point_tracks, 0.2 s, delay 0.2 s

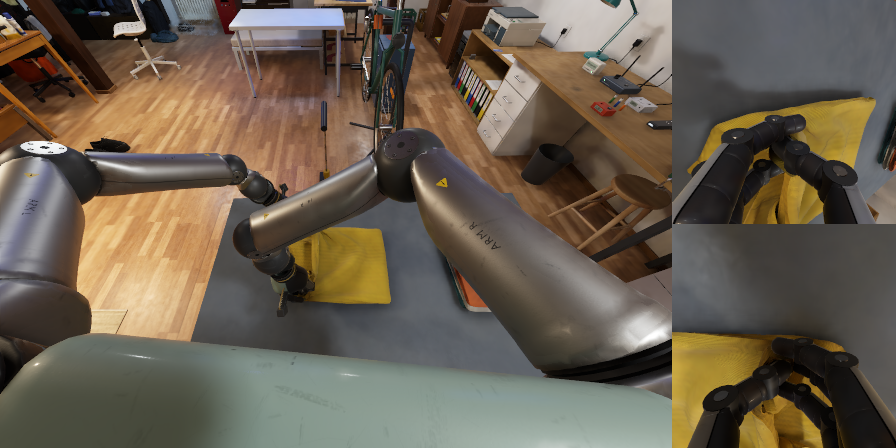R -102 196 667, 14 56 81, -99 9 11, 0, tips 0 -2 141, 23 -2 143, 0 14 148, -23 -3 143. L -106 0 798, 53 46 71, 85 -30 -44, 0, tips 0 -2 142, 23 10 142, 0 -19 146, -23 0 143. Base. Head 5 55. Camera 735, 0 -57 -82
0: (287.2, 275.0, 0.569)
1: (303.3, 290.3, 0.666)
2: (296.6, 290.7, 0.668)
3: (0.000, -0.002, 0.141)
4: (0.023, -0.002, 0.143)
5: (0.000, 0.014, 0.148)
6: (-0.023, -0.003, 0.143)
10: (280.4, 205.1, 0.713)
11: (306.7, 222.1, 0.794)
12: (302.2, 223.8, 0.802)
13: (0.000, -0.002, 0.142)
14: (0.023, 0.010, 0.142)
15: (0.000, -0.019, 0.146)
16: (-0.023, 0.000, 0.143)
base: (0.000, 0.000, 0.000)
head: (0.088, 0.958)

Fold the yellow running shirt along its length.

0: (287.6, 275.8, 0.585)
1: (302.2, 290.9, 0.682)
2: (295.6, 291.2, 0.683)
3: (0.000, 0.008, 0.136)
5: (0.000, 0.000, 0.143)
10: (279.2, 208.9, 0.723)
11: (305.3, 225.3, 0.804)
12: (300.9, 227.0, 0.813)
13: (0.000, -0.013, 0.135)
15: (0.000, -0.008, 0.143)
16: (-0.023, 0.001, 0.142)
